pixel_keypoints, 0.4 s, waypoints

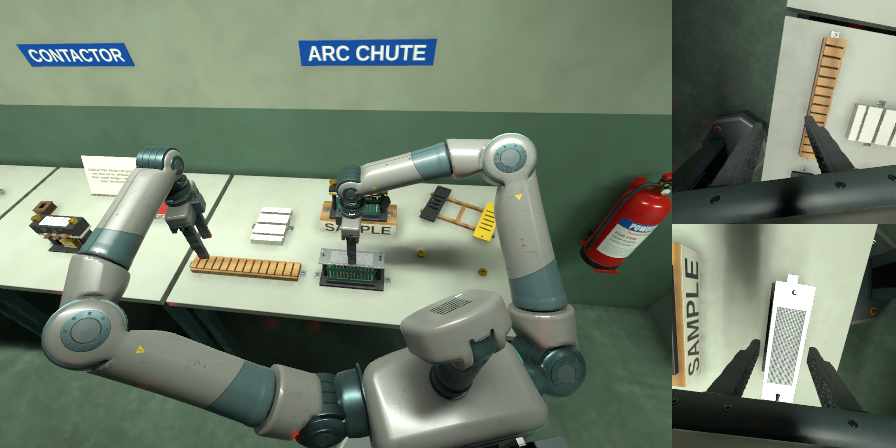R 53 78 983, 6 68 73, -13 73 -67, 68. L -346 53 861, 5 68 73, -17 -71 68, 60. Base. Camera 923, -6 -68 -73

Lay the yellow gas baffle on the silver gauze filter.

R542473501539499504543535497 L351481500370512500367546500 B500500500
